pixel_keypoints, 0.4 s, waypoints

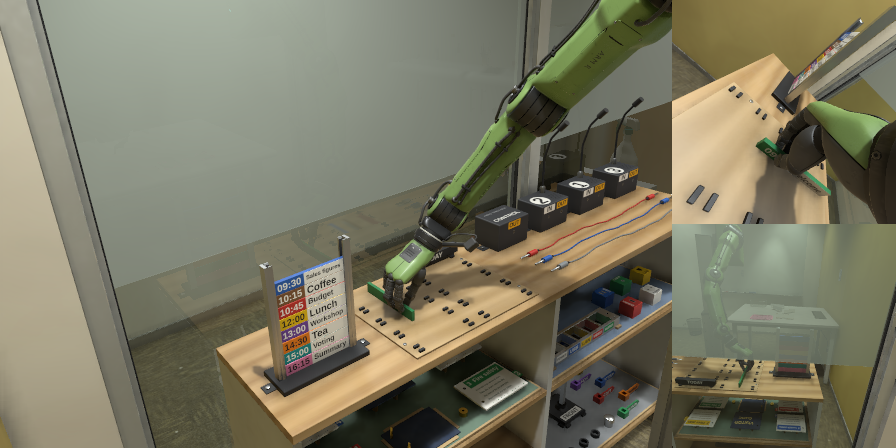R 142 173 1238, -8 86 50, -82 23 -52, 4, tips 15 36 124, 24 55 125, 7 55 125, -10 40 63. Base. Camera 698, -7 -91 -41

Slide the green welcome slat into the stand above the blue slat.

R570542495566608495561612498t501514495i499494498m499492497r500500495 B500500500
